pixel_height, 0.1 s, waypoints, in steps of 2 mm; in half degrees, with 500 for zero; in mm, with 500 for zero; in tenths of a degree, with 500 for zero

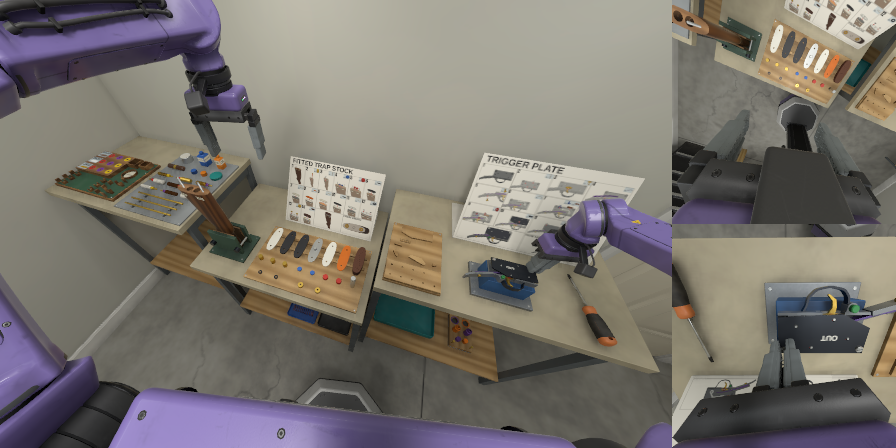R 563 565 316, 0 100 0, -99 0 14, 8. L -215 273 440, 0 100 0, 100 0 -9, 94. Base. Camera 1529, 0 77 64, 100 0 0

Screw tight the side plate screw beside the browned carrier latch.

R534266482500499500510 L237149628 B500500500
